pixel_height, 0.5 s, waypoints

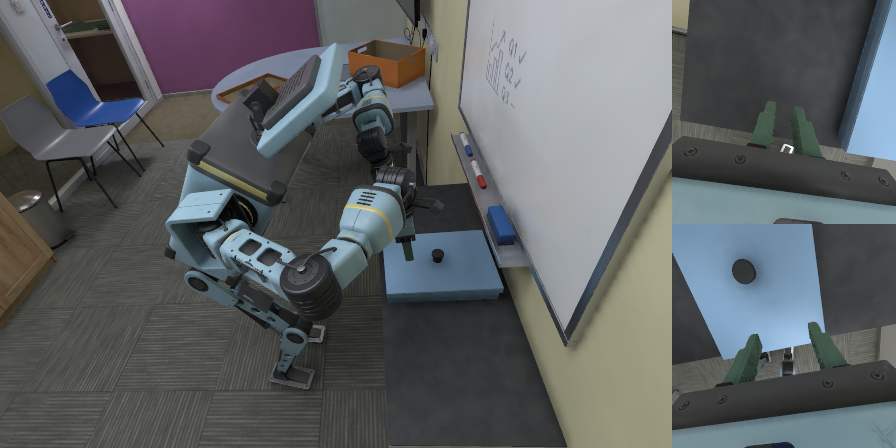R 98 703 692, 13 99 0, -4 1 -100, 58. L 104 743 976, 33 94 -2, -5 0 -100, 21. Base. Camera 855, -8 65 75, 99 13 0

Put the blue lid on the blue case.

R406246153500500501500 L396192112 B500500500
